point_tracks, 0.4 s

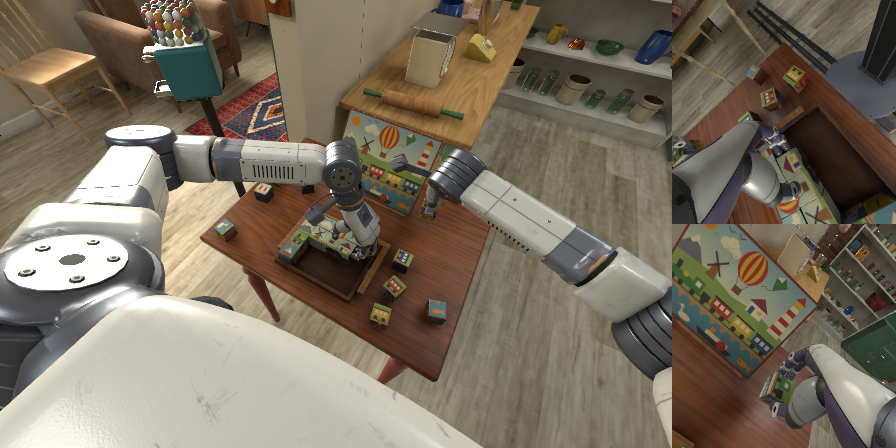R 231 -47 688, 0 58 81, 42 -74 53, 33, tips 15 23 124, 24 71 126, 6 72 125, -9 41 57, -21 41 51. L 26 48 671, -30 40 87, -79 -61 1, 48, tips 15 -15 125, 24 -78 126, 7 -78 125, -9 -40 66, -22 -39 59. Camera 629, 0 -59 -81
0: (445.9, 166.9, 0.590)
1: (427.5, 211.6, 0.674)
2: (432.8, 196.1, 0.702)
3: (0.015, 0.023, 0.124)
4: (0.024, 0.071, 0.126)
5: (0.006, 0.072, 0.125)
6: (-0.009, 0.041, 0.057)
7: (-0.021, 0.041, 0.051)
10: (365.9, 223.1, 0.567)
11: (334.5, 234.7, 0.671)
12: (357.2, 252.1, 0.671)
13: (0.015, -0.015, 0.125)
14: (0.024, -0.078, 0.126)
15: (0.007, -0.078, 0.125)
16: (-0.009, -0.040, 0.066)
17: (-0.022, -0.039, 0.059)

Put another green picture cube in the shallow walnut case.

0: (404.2, 175.8, 0.564)
1: (395.5, 219.5, 0.650)
2: (392.3, 206.5, 0.673)
3: (0.016, 0.036, 0.121)
4: (0.023, 0.063, 0.123)
5: (0.006, 0.065, 0.123)
6: (-0.010, 0.042, 0.056)
10: (346.5, 200.9, 0.561)
11: (322.6, 221.0, 0.667)
12: (346.8, 236.9, 0.660)
13: (0.015, -0.016, 0.125)
15: (0.006, -0.078, 0.125)
16: (-0.009, -0.041, 0.065)
17: (-0.021, -0.040, 0.059)
